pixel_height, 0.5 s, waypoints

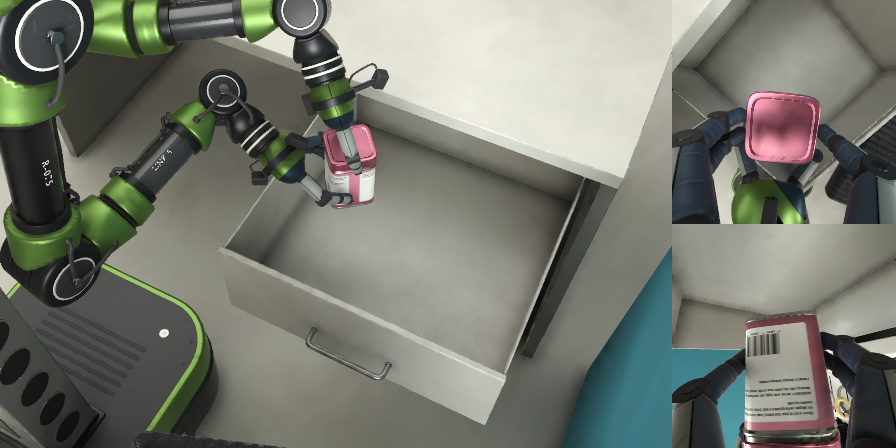R 3 972 756, 78 62 10, -13 0 99, 67, tips 0 -41 144, 12 43 147, -12 44 147. L 16 892 758, 22 97 5, 22 0 -98, 75, tips 0 44 144, 12 -48 146, -12 -48 146. Camera 1213, -1 83 56, 100 1 0

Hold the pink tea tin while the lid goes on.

R340177241500500500486t500534490i500472494m500470494 L348145319500500500514t500511500i500492500m500491500
